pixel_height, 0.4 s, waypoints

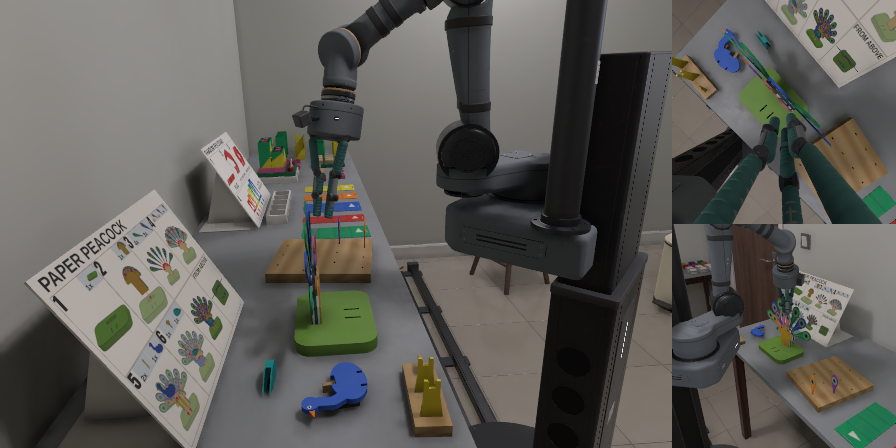R -32 254 833, -16 97 -20, -99 -17 -2, 14. Base. Camera 476, -1 32 95, 100 4 0

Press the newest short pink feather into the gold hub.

R323217210500500501500 B500500500
